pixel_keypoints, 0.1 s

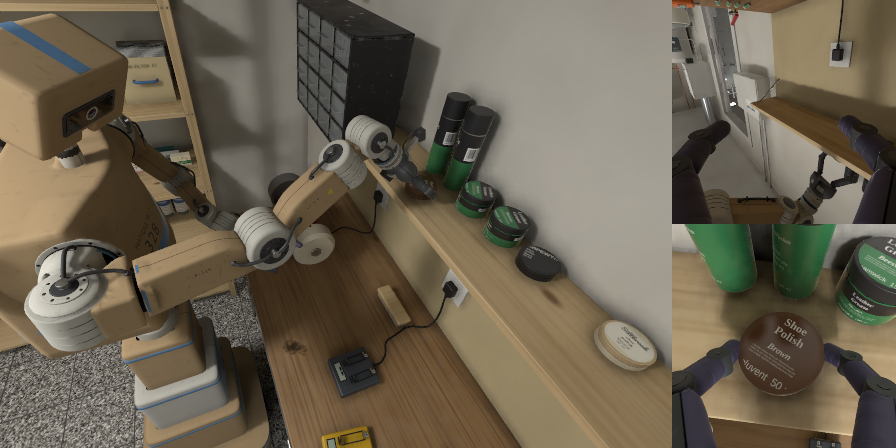R 204 -95 789, 61 30 74, 46 63 -63, 69, tips 0 -45 146, 0 40 147. L -144 94 947, 85 40 -34, 51 -56 65, 98, tips 0 58 146, 0 -57 146. Camera 958, 7 -73 -68

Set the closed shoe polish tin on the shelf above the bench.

R560411504573431498593456510t500517498i500472494 L418521500462528503436567497t500500500i500500500
